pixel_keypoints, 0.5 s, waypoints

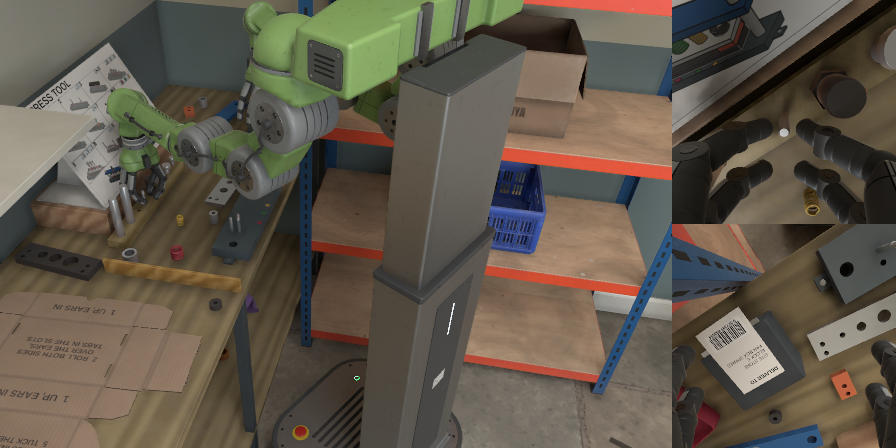R -199 -318 1689, -3 79 62, -65 45 -61, 126, tips 18 -74 147, 18 74 147, -18 74 147, -18 -74 147. L -491 -77 1574, -2 79 61, 73 -41 55, 16, tips 18 16 146, 18 -16 147, -18 -16 147, -18 16 147. Base. Camera 985, 3 -79 -62

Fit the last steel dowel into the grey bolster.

R426268500446315500409342500i500500500 L303396500315452498307457502t500494500i500506500m500506500r500494500
